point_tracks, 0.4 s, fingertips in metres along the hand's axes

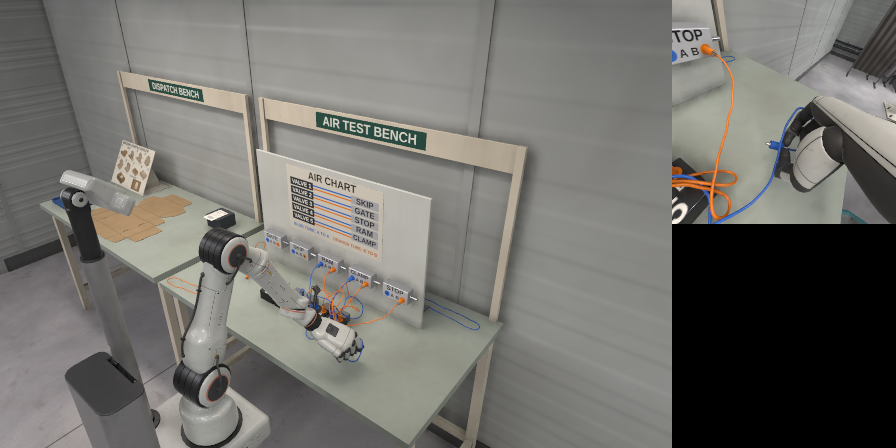R 38 449 1652, 18 67 72, 89 20 -40, 0, tips 23 55 155, 26 81 156, 9 65 88, -14 61 79, -32 60 72. Base. Camera 2063, -2 -89 -46
0: (339.8, 332.4, 1.566)
1: (343.1, 348.3, 1.656)
2: (348.2, 350.1, 1.648)
3 thumb: (0.023, 0.055, 0.155)
4 index: (0.026, 0.081, 0.156)
5 middle: (0.009, 0.065, 0.088)
6 ring: (-0.014, 0.061, 0.079)
7 little: (-0.032, 0.060, 0.072)
base: (0.000, 0.000, 0.000)

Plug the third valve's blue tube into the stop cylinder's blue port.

0: (345.2, 341.4, 1.583)
1: (349.1, 356.7, 1.674)
2: (354.0, 358.6, 1.665)
3 thumb: (0.027, 0.075, 0.144)
4 index: (0.030, 0.064, 0.146)
5 middle: (0.009, 0.064, 0.089)
7 little: (-0.031, 0.060, 0.072)
